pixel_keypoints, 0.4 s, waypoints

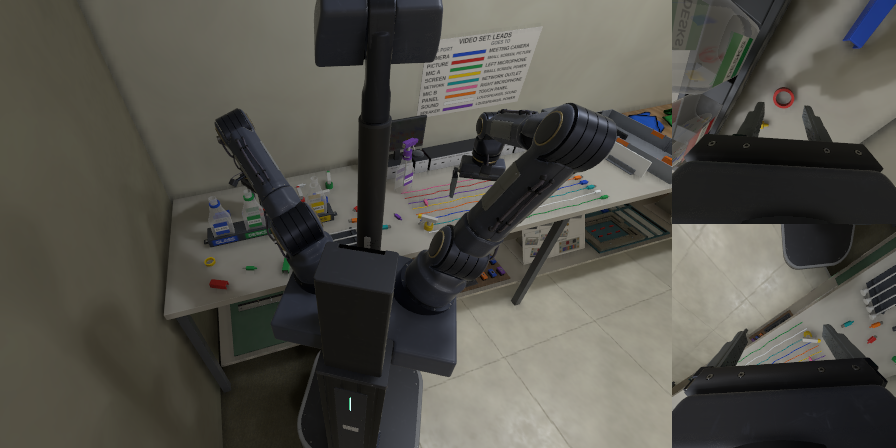R 405 -84 1019, 3 73 69, -97 -14 20, 110. L -324 -95 1430, 3 73 68, -73 -45 52, 55. Base. Camera 970, -3 -73 -69

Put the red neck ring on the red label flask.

R646405500 L419442521419470520429481520 B500500500
